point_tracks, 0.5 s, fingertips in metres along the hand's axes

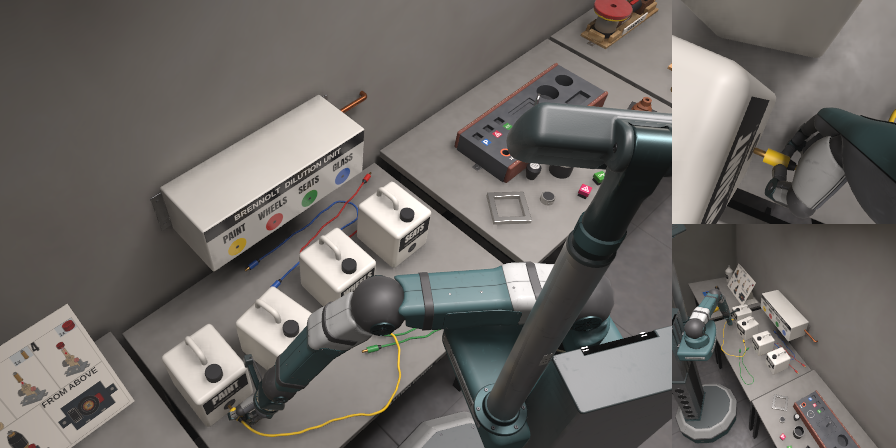R -235 457 1451, -81 51 28, 47 29 83, 3, tips 19 33 106, 18 59 108, 6 45 62. Base. Camera 1469, 0 -61 -79
0: (274.6, 397.1, 1.417)
1: (230.9, 419.3, 1.441)
2: (237.1, 419.6, 1.461)
3 thumb: (0.019, 0.033, 0.106)
4 index: (0.018, 0.059, 0.108)
5 middle: (0.006, 0.045, 0.062)
base: (0.000, 0.000, 0.000)

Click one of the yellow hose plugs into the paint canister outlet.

0: (273.1, 395.5, 1.420)
1: (230.0, 417.4, 1.446)
2: (235.3, 417.7, 1.462)
3 thumb: (0.021, 0.049, 0.098)
4 index: (0.021, 0.043, 0.098)
5 middle: (0.006, 0.045, 0.063)
base: (0.000, 0.000, 0.001)
